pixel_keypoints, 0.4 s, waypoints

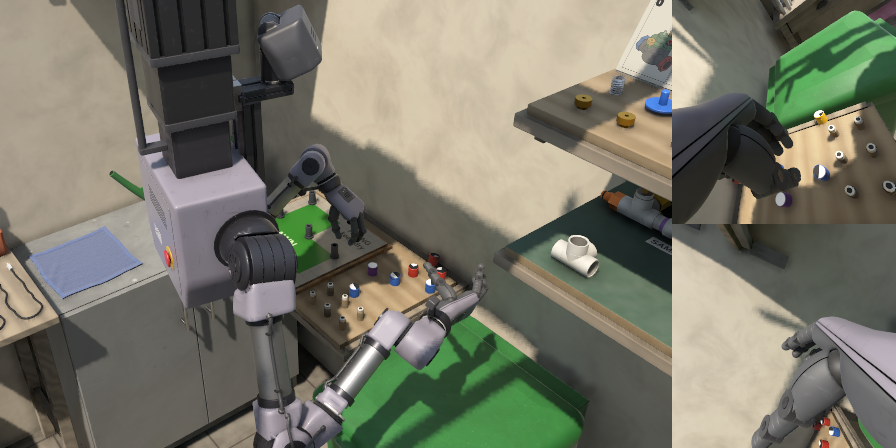R 253 98 1647, -7 -73 68, 97 9 20, 96, tips 15 -12 123, 26 105 124, 5 106 125, -16 106 122, -40 102 103. L 25 35 2026, 0 82 57, -83 -32 45, 25, tips 15 -27 124, 22 -67 125, 5 -66 125, -11 -40 67, -27 -38 60. Base. Camera 1385, 0 -82 -57

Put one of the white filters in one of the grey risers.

R627634500 L509461500500513501517523499t500500500i500499500m500499500r500500499l500500500 B510440477
